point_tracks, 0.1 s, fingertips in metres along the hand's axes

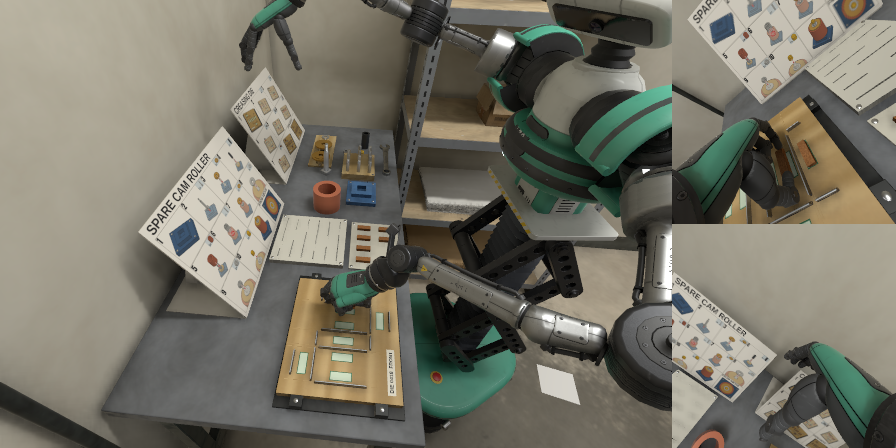R -148 -372 725, 0 74 67, -100 0 1, 96, tips 15 -12 123, 21 106 124, 4 106 125, -13 107 122, -28 104 102. L 23 186 711, -3 73 69, 100 8 -4, 22, tips 17 -21 107, 17 -71 108, 6 -45 63, -10 -42 56, -22 -42 51. Base. Camera 657, 3 -73 -68
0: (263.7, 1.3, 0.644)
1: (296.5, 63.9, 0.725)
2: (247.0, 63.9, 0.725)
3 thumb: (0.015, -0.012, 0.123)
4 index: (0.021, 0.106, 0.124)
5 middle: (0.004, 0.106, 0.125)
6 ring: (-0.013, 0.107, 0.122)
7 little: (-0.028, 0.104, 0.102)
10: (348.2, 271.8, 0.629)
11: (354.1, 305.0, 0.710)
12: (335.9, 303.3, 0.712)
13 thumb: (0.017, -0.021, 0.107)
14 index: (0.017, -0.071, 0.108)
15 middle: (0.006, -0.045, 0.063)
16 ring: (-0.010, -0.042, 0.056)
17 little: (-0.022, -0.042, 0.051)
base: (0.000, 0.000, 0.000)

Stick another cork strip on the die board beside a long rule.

0: (263.7, 1.3, 0.645)
1: (296.5, 63.9, 0.725)
2: (247.0, 63.9, 0.726)
10: (347.9, 274.9, 0.636)
11: (350.5, 307.2, 0.717)
12: (338.9, 306.2, 0.718)
13 thumb: (0.017, -0.027, 0.105)
14 index: (0.018, -0.064, 0.105)
16 ring: (-0.010, -0.042, 0.057)
